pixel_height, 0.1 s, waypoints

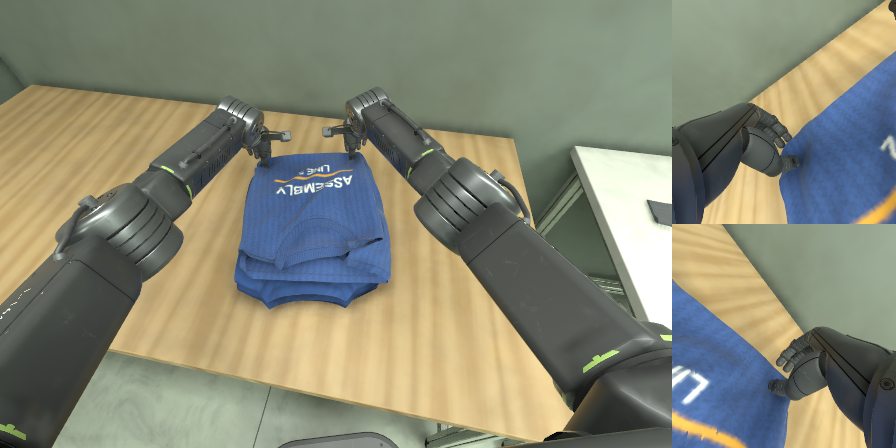R 36 507 628, 0 100 2, -12 -2 99, 20, tips 13 22 105, 18 54 105, 3 54 105, -10 54 102, -23 55 92. L -169 507 598, 1 100 2, 10 2 -99, 19, tips 12 -23 105, 18 -54 105, 4 -54 105, -11 -54 102, -24 -55 92. Base. Head -6 52. Camera 590, 0 79 62, 100 0 0

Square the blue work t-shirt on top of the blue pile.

R349150083500500500509t500494499i500507500m500507500r500508500l500508500 L265158083499500500516t499513499i500493500m500493500r500492500l501492500 B500500500 E501500
